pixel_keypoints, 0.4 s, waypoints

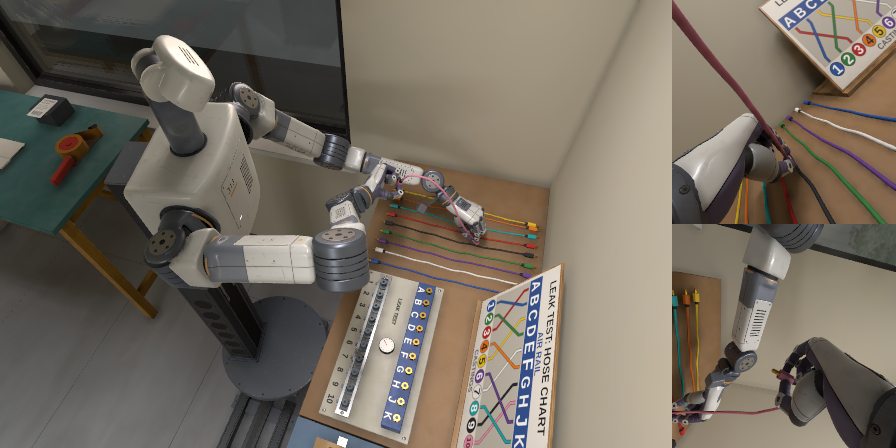R 185 -108 1209, 93 7 35, -9 -91 41, 0, tips 16 37 103, 19 59 109, 6 46 63, -10 44 56, -22 42 51. L 426 43 1377, 37 75 55, -68 -19 71, 0, tips 15 -36 125, 16 -57 126, 6 -44 74, -9 -40 66, -22 -39 60. Base. Camera 1203, -8 -58 -81

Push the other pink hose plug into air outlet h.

R526433500t503510496i502487492m500500500r500500500l500500500 L627475500t501486496i502514497m500500497r500500497l501500497 B500500500
